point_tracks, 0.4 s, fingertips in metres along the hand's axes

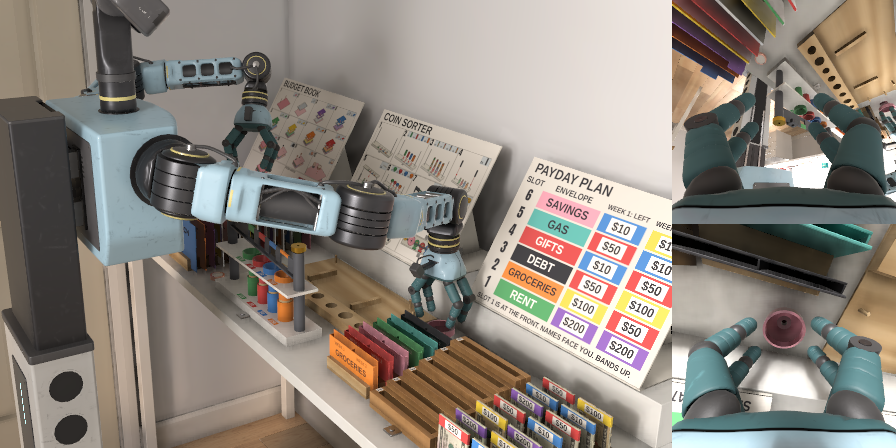R 202 172 1678, 0 95 33, -72 -23 65, 55, tips 19 -36 131, 19 36 131, -19 36 131, -19 -35 131. L -196 -137 1978, -6 99 -9, 98 5 -19, 59, tips 19 38 131, 19 -38 131, -19 -38 131, -19 37 131. Base. Camera 788, 0 -94 -34
0: (442.3, 254.3, 1.639)
1: (455.5, 318.1, 1.654)
2: (424.3, 306.7, 1.702)
3 thumb: (0.019, -0.036, 0.131)
4 index: (0.019, 0.036, 0.131)
5 middle: (-0.019, 0.036, 0.131)
6 ring: (-0.019, -0.035, 0.131)
10: (252.8, 111.2, 1.988)
11: (265.9, 163.6, 1.971)
12: (232.4, 162.4, 1.986)
13 thumb: (0.019, 0.038, 0.131)
14 index: (0.019, -0.038, 0.131)
15 middle: (-0.019, -0.038, 0.131)
16 ring: (-0.019, 0.037, 0.131)
base: (0.000, 0.000, 0.000)

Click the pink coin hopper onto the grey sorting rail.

0: (442.2, 254.2, 1.639)
1: (455.6, 318.0, 1.654)
2: (424.2, 306.6, 1.703)
6 ring: (-0.019, -0.036, 0.131)
10: (253.0, 112.1, 1.991)
11: (266.3, 164.5, 1.975)
12: (232.3, 163.1, 1.986)
14 index: (0.019, -0.037, 0.131)
